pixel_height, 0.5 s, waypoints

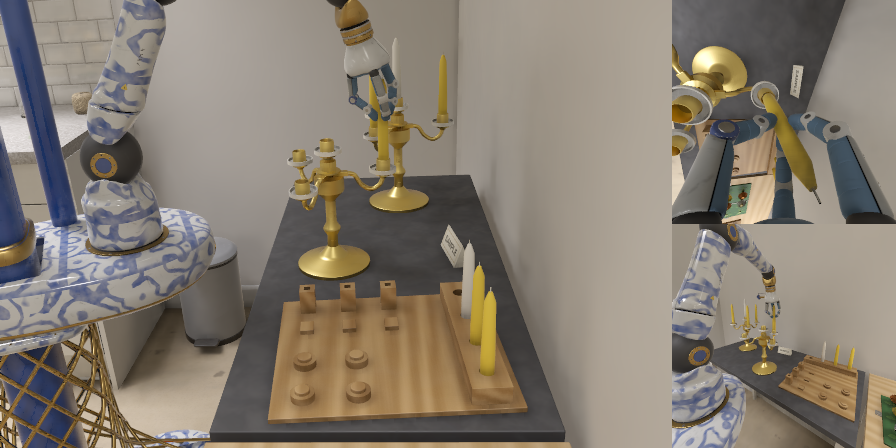R 76 327 1296, 28 96 4, 91 -25 -34, 13, tips 0 -17 146, 12 7 145, -11 6 146. Base. Camera 653, -2 40 92, 100 6 0

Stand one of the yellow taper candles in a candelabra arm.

R382117314500500500487t500516492i483491490m519487487 B500500500
